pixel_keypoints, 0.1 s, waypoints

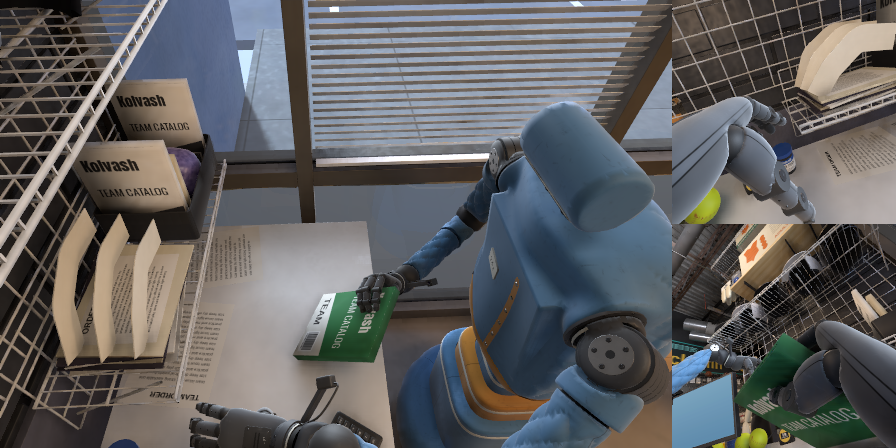R 97 201 995, -28 67 -69, -56 -70 -44, 16, tips 16 29 123, 25 61 125, 6 61 124, -14 61 121. L -167 324 710, -35 27 90, 93 19 31, 96, tips 17 13 122, 29 -106 123, 6 -107 125, -18 -107 121. Camera 1758, 0 -67 -74

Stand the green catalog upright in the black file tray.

R536546479527604470520596481t505537483i498478490m500490495r501494498 L412802499434788499365784499t500500500m500500500
